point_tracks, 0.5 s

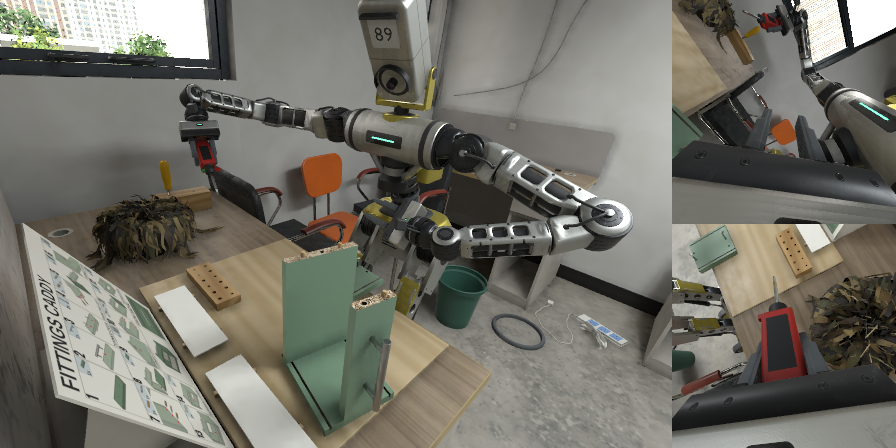R -401 -194 1026, 23 97 -6, -87 18 -46, 42. L 100 -38 858, -67 -39 63, 52 -85 4, 34. Base. Camera 533, 6 -90 -43
0: (197.1, 122.9, 1.034)
1: (215.4, 159.1, 1.041)
2: (194.3, 160.9, 1.012)
10: (411.8, 226.7, 0.782)
11: (379.1, 199.5, 0.859)
12: (368.3, 217.3, 0.857)
base: (0.000, 0.000, 0.000)

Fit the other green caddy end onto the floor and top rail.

0: (197.2, 122.7, 1.034)
1: (213.8, 159.0, 1.038)
2: (196.1, 160.5, 1.014)
10: (421.9, 245.8, 0.808)
11: (384.6, 216.1, 0.863)
12: (375.9, 234.8, 0.868)
